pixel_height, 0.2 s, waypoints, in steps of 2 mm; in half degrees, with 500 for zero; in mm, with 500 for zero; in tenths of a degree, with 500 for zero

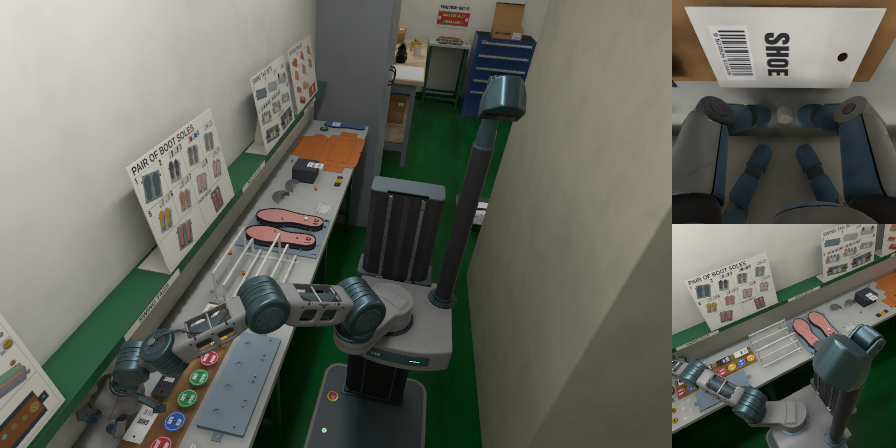R -497 975 574, -46 88 9, -75 -33 -58, 45, tips 0 -32 157, 32 0 158, 0 32 157, -32 0 157. Base. Camera 1855, 3 56 83, 100 -5 0

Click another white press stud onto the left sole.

R107414438500500500495t500505500i494500500m500494500r506500500 B500500500
